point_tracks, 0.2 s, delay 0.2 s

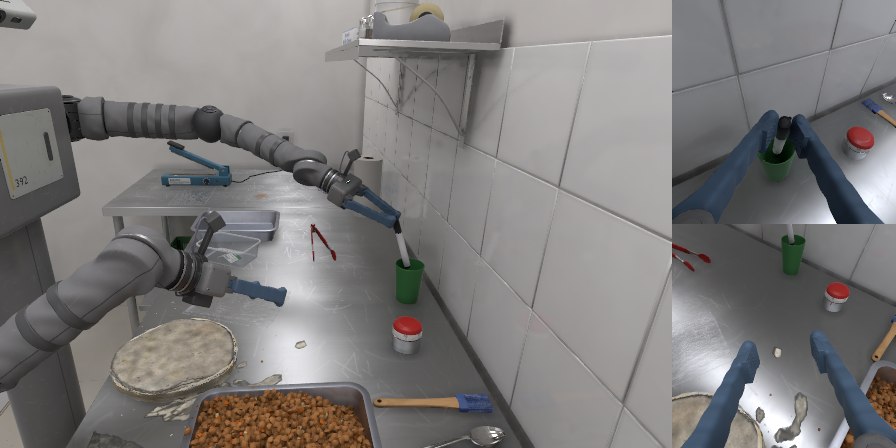R -133 127 781, 61 30 73, 76 6 -65, 60. L 137 -14 1034, 82 52 -23, -48 41 -77, 14. Camera 565, 3 -94 -35
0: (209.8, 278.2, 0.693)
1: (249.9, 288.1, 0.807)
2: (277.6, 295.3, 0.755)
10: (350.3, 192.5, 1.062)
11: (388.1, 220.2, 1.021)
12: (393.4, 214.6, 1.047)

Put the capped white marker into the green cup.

0: (209.9, 278.0, 0.693)
1: (249.9, 288.1, 0.807)
2: (277.7, 295.3, 0.755)
10: (353.0, 223.4, 1.087)
11: (387.7, 254.4, 1.034)
12: (397.3, 242.5, 1.085)
